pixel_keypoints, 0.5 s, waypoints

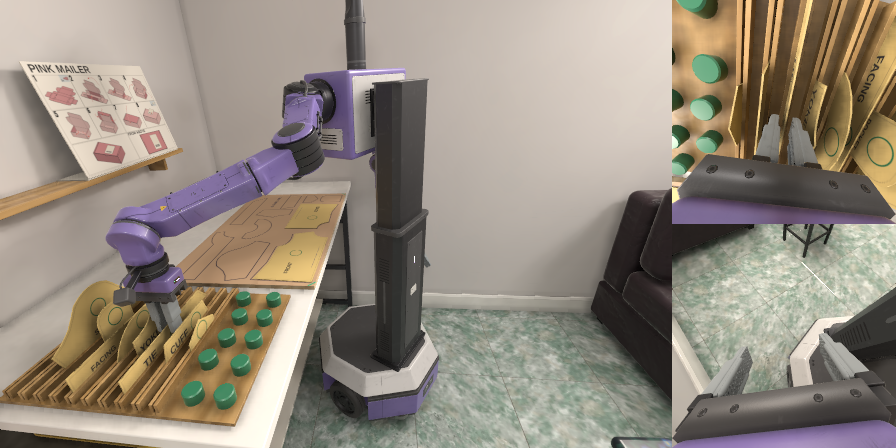R 405 202 1490, 47 87 -17, -61 18 -77, 94. L -341 203 657, 6 91 41, -99 0 16, 17. Base. Camera 1286, -7 -91 -41

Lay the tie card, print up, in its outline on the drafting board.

R572529500 L317578505331650503339651507 B500500500
